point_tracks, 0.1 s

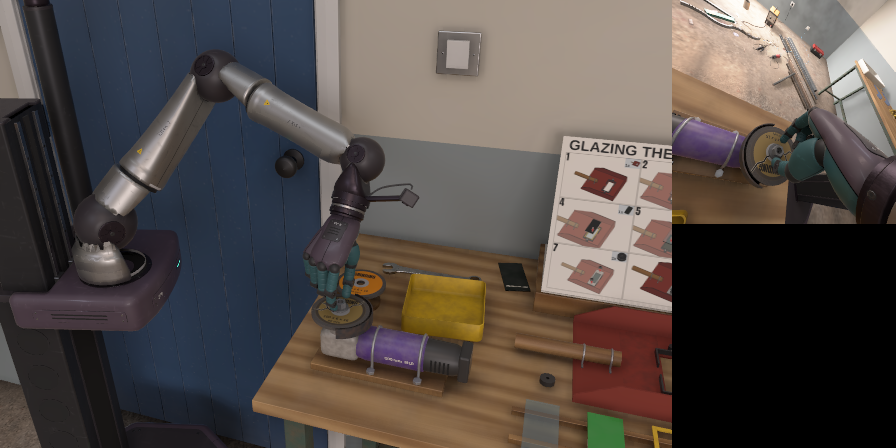R 6 125 1062, 4 89 46, -52 41 -75, 15, tips 15 25 124, 15 68 126, 6 43 74, -9 40 66, -21 39 59. Base. Camera 735, -2 -88 -47
0: (336.3, 234.4, 1.007)
1: (344.0, 291.5, 1.075)
2: (333.4, 301.9, 1.049)
3: (0.015, 0.025, 0.124)
4: (0.015, 0.068, 0.126)
5: (0.006, 0.043, 0.074)
6: (-0.009, 0.040, 0.066)
7: (-0.021, 0.039, 0.059)
base: (0.000, 0.000, 0.000)

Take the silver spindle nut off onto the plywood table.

0: (337.6, 235.6, 1.009)
1: (346.2, 295.6, 1.069)
2: (331.5, 299.3, 1.060)
3: (0.015, 0.030, 0.124)
4: (0.015, 0.062, 0.126)
5: (0.006, 0.043, 0.075)
6: (-0.010, 0.040, 0.067)
7: (-0.021, 0.038, 0.059)
